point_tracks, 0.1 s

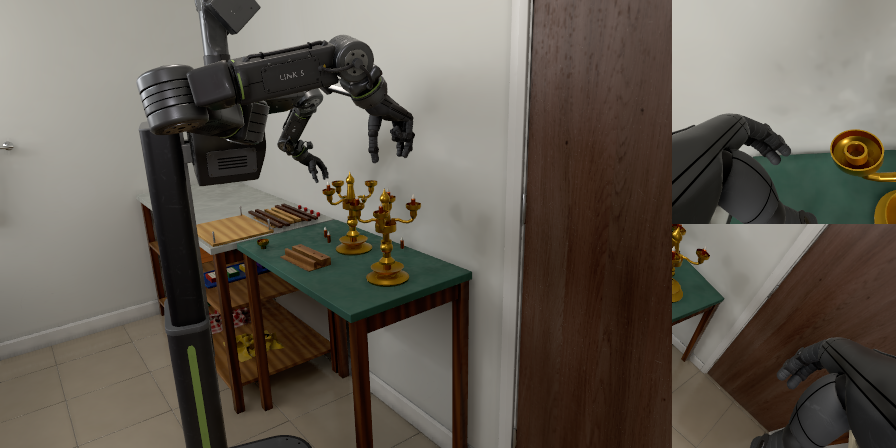R 100 -132 1004, 6 95 29, 79 -22 57, 55, tips 13 5 105, 20 73 106, 5 73 105, -8 34 55, -17 33 50. L -58 -178 2078, 37 92 12, -46 29 -84, 55, tips 13 -5 105, 20 -73 105, 5 -73 105, -8 -33 56, -18 -33 50. Base. Camera 695, -6 -95 -29
0: (386.4, 87.3, 0.970)
1: (373.5, 156.0, 0.983)
2: (402.8, 150.1, 1.026)
3: (0.013, 0.005, 0.105)
4: (0.020, 0.073, 0.106)
5: (0.005, 0.073, 0.105)
6: (-0.008, 0.034, 0.055)
7: (-0.017, 0.033, 0.050)
10: (308.5, 148.3, 2.064)
11: (315.3, 179.4, 2.047)
12: (324.6, 175.2, 2.110)
13: (0.013, -0.005, 0.105)
14: (0.020, -0.073, 0.105)
15: (0.005, -0.073, 0.105)
16: (-0.008, -0.033, 0.056)
17: (-0.018, -0.033, 0.050)
base: (0.000, 0.000, 0.000)

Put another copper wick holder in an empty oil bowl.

0: (386.1, 88.8, 0.970)
1: (373.3, 157.5, 0.983)
2: (402.6, 151.4, 1.026)
4: (0.020, 0.073, 0.105)
5: (0.005, 0.074, 0.105)
6: (-0.008, 0.034, 0.056)
10: (308.4, 149.2, 2.065)
11: (315.1, 180.4, 2.047)
12: (324.5, 176.1, 2.111)
14: (0.020, -0.074, 0.105)
15: (0.005, -0.074, 0.105)
16: (-0.008, -0.034, 0.056)
